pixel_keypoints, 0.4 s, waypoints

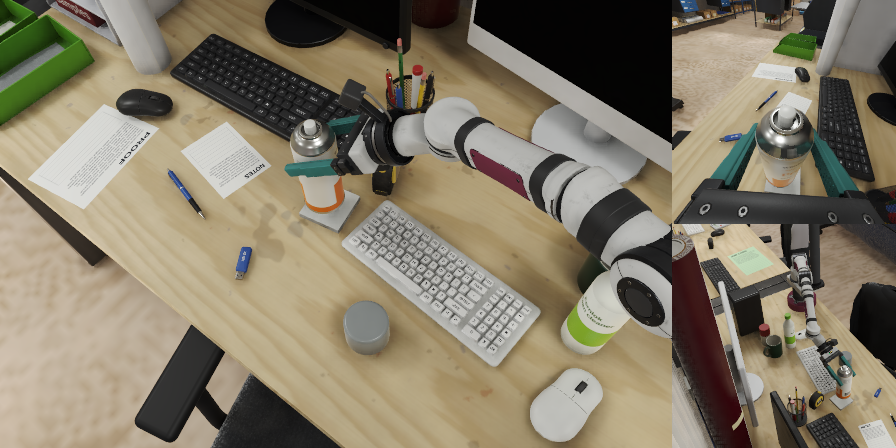R -42 -106 783, -71 0 70, 44 -78 44, 66. Camera 766, -9 -52 -85

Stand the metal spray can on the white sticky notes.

R536379522464416526488362518
